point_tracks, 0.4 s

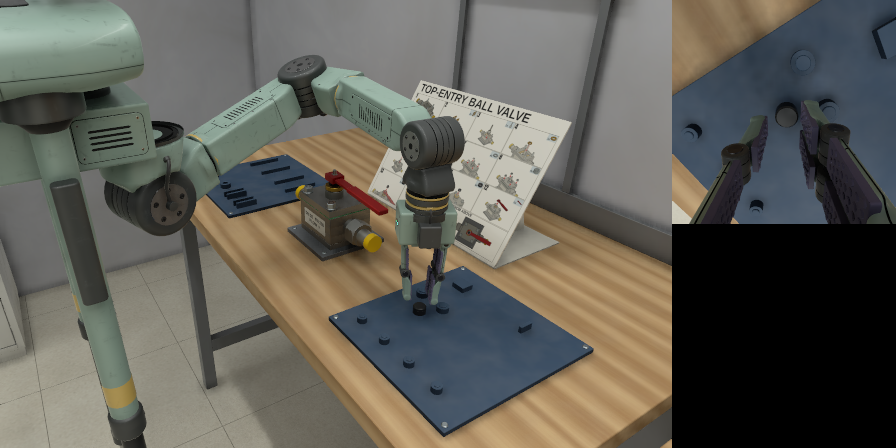R 135 104 858, 0 89 46, 100 -2 2, 27. Base. Camera 534, 0 -89 -46
0: (424.1, 221.0, 0.803)
1: (404.3, 287.2, 0.858)
2: (433.0, 286.7, 0.859)
base: (0.000, 0.000, 0.000)

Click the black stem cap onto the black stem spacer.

0: (424.6, 222.5, 0.805)
1: (404.6, 288.5, 0.859)
2: (433.3, 287.9, 0.860)
